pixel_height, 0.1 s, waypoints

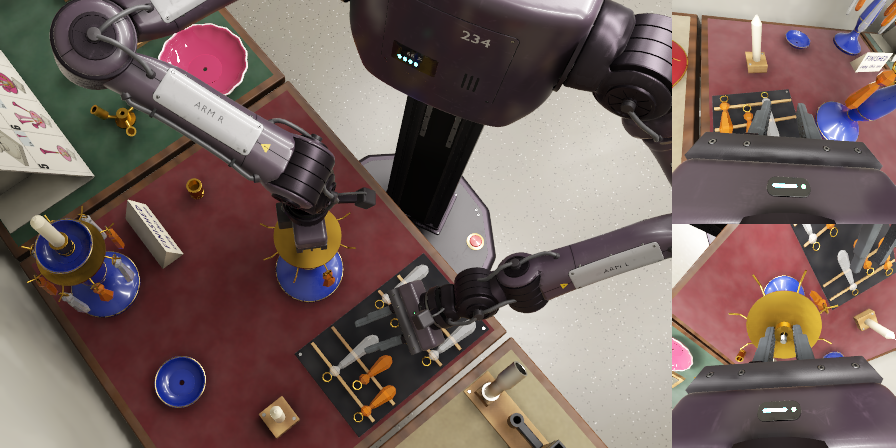R -29 1155 385, -1 100 0, 15 0 -99, 25. L 74 1267 238, -79 57 -21, -35 -15 92, 36. Base. Camera 1387, 1 95 33, 100 -2 0

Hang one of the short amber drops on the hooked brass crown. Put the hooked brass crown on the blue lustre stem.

R307231232500500500475 L359344112505493483500 B500500500
